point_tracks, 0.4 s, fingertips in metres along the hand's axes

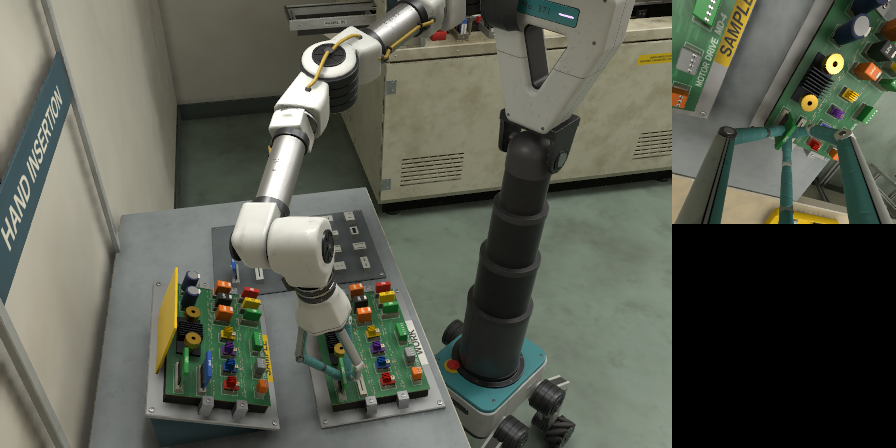R 9 251 1032, 19 76 62, 97 -26 3, 2, tips 0 -4 196, 3 9 192, -5 8 195. Base. Camera 892, -1 -79 -61
0: (326.6, 326.1, 0.957)
1: (334.2, 375.2, 1.031)
2: (347.1, 371.6, 1.032)
3 thumb: (0.000, -0.004, 0.196)
4 index: (0.003, 0.009, 0.192)
5 middle: (-0.005, 0.008, 0.195)
base: (0.000, 0.000, 0.000)

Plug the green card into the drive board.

0: (325.8, 324.4, 0.955)
1: (328.6, 374.5, 1.030)
2: (351.1, 368.3, 1.031)
3 thumb: (0.000, 0.013, 0.190)
4 index: (-0.013, -0.012, 0.184)
5 middle: (0.012, -0.011, 0.185)
